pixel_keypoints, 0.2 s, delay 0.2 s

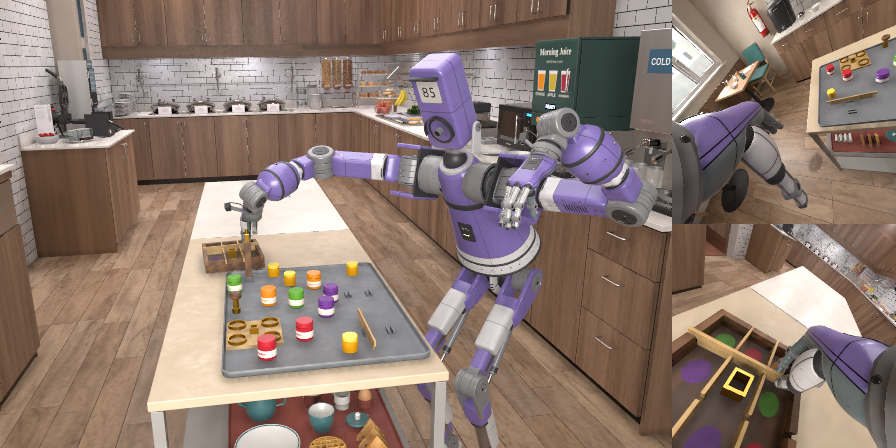R -304 66 1962, -4 96 29, -21 -29 93, 0, tips 15 40 125, 24 55 126, 7 56 125, -10 43 56. L 406 -14 1271, 2 96 27, 75 -19 63, 96, tips 15 12 123, 21 -106 124, 4 -106 125, -13 -107 122. Base. Camera 632, -2 -96 -27

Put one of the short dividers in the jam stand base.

R410481502411532504410530499t502513495i499493497m499493497r500500500 L685409500 B500500500
